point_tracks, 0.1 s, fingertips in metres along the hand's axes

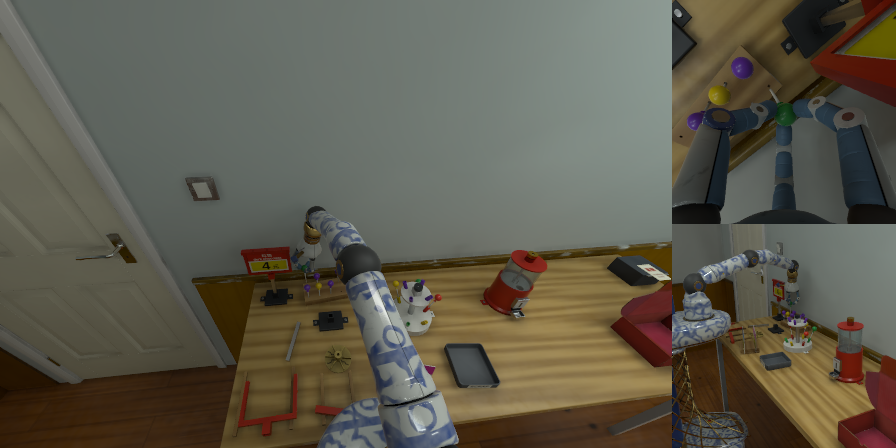R -123 170 951, -24 77 59, -47 -62 63, 19, tips 0 -16 146, 17 9 145, -15 9 146. Base. Camera 845, 0 -80 -59
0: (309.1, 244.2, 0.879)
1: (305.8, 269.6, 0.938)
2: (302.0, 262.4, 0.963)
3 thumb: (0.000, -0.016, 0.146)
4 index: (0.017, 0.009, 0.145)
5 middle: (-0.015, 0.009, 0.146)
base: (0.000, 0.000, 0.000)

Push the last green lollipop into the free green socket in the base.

0: (309.2, 242.7, 0.875)
1: (305.3, 266.9, 0.939)
2: (303.0, 262.5, 0.954)
3 thumb: (0.000, -0.008, 0.142)
4 index: (0.005, 0.003, 0.140)
5 middle: (-0.003, 0.002, 0.140)
